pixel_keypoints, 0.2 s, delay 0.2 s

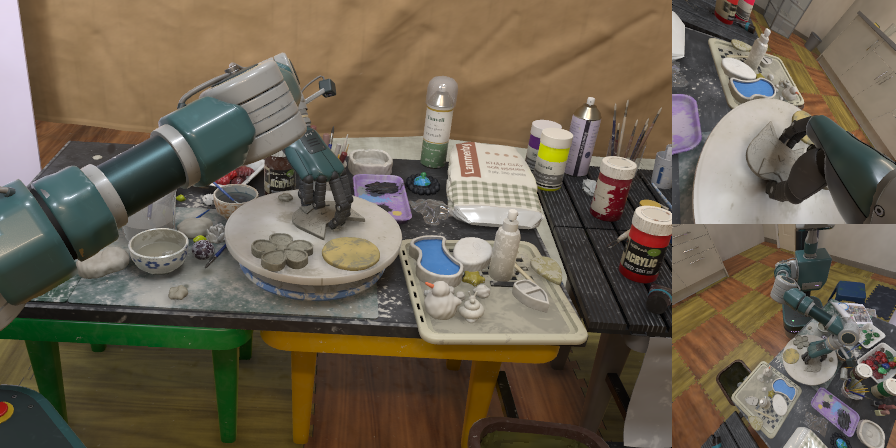R -22 -21 1114, -3 88 48, 69 37 -62, 58, tips 15 9 124, 24 82 126, 6 82 126, -10 41 65, -21 39 59. Camera 604, 5 -87 -49

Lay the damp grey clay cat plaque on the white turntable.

R487377500467465504505495496t501493500i500507500m500507500r500500500l500500500
